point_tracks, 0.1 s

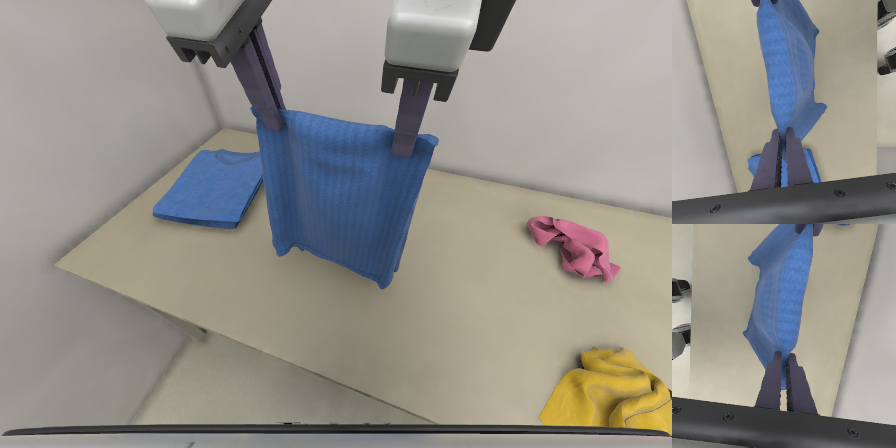R 84 -102 304, 9 37 92, 31 -89 33, 8. L -85 -150 345, 8 38 92, -31 89 -34, 8. Base. Head 0 50. Camera 1368, 0 -64 -77
0: (429.3, 35.1, 0.193)
1: (400.9, 148.9, 0.299)
2: (405.8, 131.4, 0.308)
10: (234.8, 16.9, 0.234)
11: (270.1, 122.9, 0.340)
12: (277.9, 108.3, 0.349)
base: (0.000, 0.000, 0.000)
head: (0.001, 0.874)

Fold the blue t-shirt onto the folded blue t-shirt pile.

0: (438.8, 31.8, 0.198)
1: (405.8, 142.1, 0.306)
2: (407.9, 126.6, 0.314)
10: (231.1, 20.5, 0.226)
11: (267.5, 125.5, 0.334)
12: (272.8, 111.1, 0.342)
